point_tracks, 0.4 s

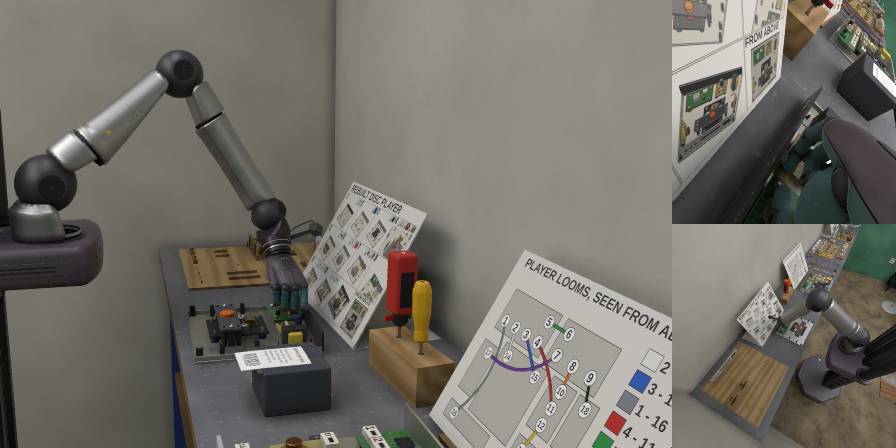R -87 200 1586, 0 98 21, 41 19 -90, 6, tips 17 32 105, 18 61 107, 7 44 67, -10 41 59, -21 39 53. Base. Camera 1368, 1 -98 -21
0: (293.1, 262.6, 1.561)
1: (291.9, 315.6, 1.597)
2: (296.2, 319.2, 1.574)
3: (0.017, 0.032, 0.105)
4: (0.018, 0.061, 0.107)
5: (0.007, 0.044, 0.067)
6: (-0.010, 0.041, 0.059)
7: (-0.021, 0.039, 0.053)
base: (0.000, 0.000, 0.000)

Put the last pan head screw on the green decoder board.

0: (292.7, 261.5, 1.562)
1: (290.5, 313.8, 1.603)
2: (296.7, 319.0, 1.570)
3: (0.017, 0.022, 0.107)
4: (0.017, 0.065, 0.108)
5: (0.006, 0.044, 0.074)
6: (-0.010, 0.040, 0.065)
7: (-0.021, 0.039, 0.057)
